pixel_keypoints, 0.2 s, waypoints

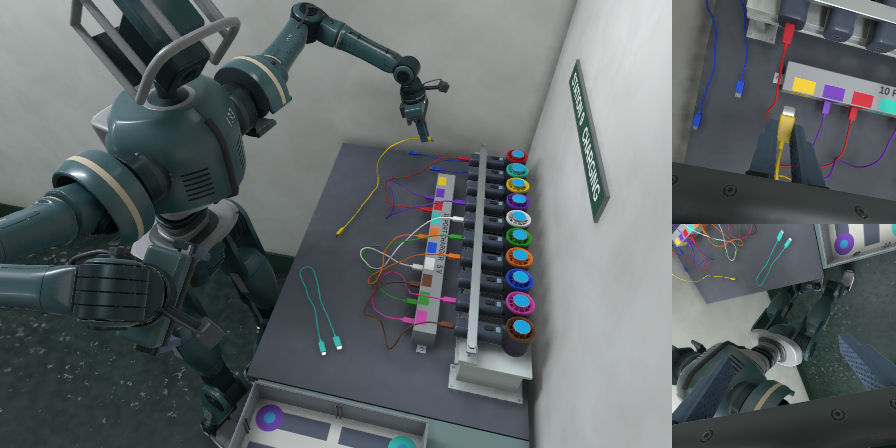R -205 101 680, 4 17 98, -29 94 -15, 110. L 259 -259 1454, 33 73 59, -24 67 -70, 14. Base. Camera 1012, -1 -72 -69

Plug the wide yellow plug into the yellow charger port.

R315604500366541500334677500 L577349516586404519587397512 B500500500
